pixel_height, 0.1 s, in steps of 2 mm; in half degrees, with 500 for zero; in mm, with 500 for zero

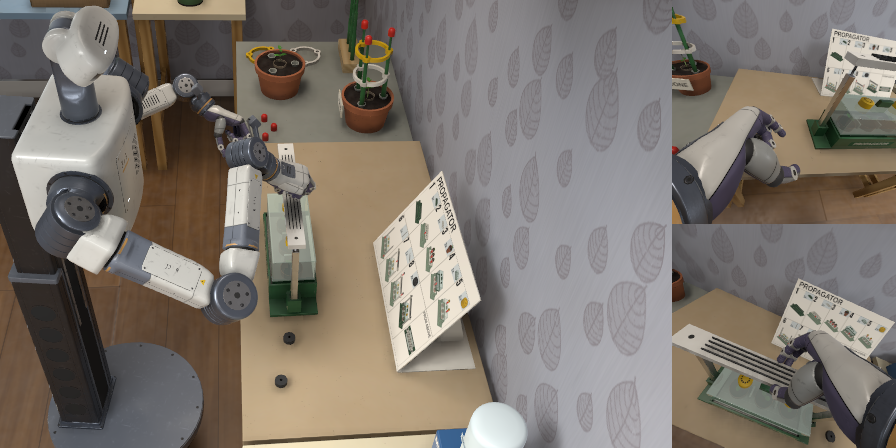R -26 1248 1352, -2 95 32, 99 -1 11, 34, tips 15 21 124, 24 70 125, 7 70 125, -10 43 56, -22 41 51. L -190 1374 1639, 23 71 -67, -95 0 -32, 33, tips 15 -14 124, 15 -80 125, 6 -44 75, -10 -40 66, -21 -39 60. Camera 2295, 5 71 70, 100 -7 0

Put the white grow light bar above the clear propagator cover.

R291190521500500500485t502522495i499490497m499488496r500500500l500500500 L235150460500500500499t500500500i500500500m500500500r500500500l499500499
